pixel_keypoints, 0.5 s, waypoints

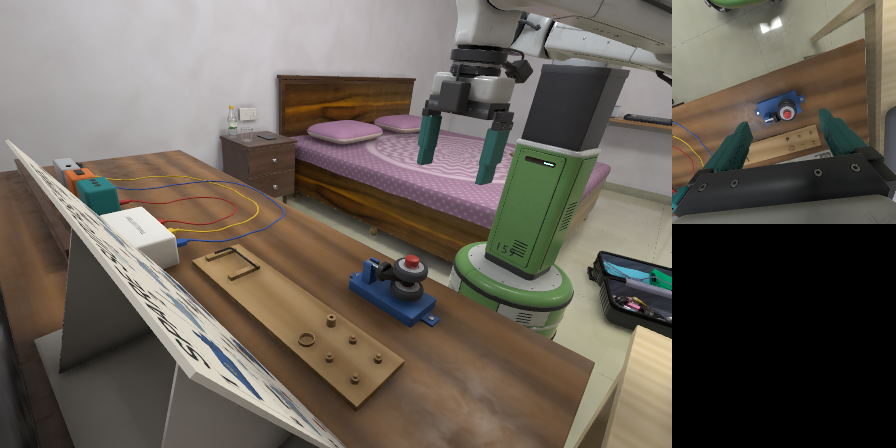R 174 -87 506, -7 90 43, 60 39 -70, 94. Camera 370, 7 -90 -44

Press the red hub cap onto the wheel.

done
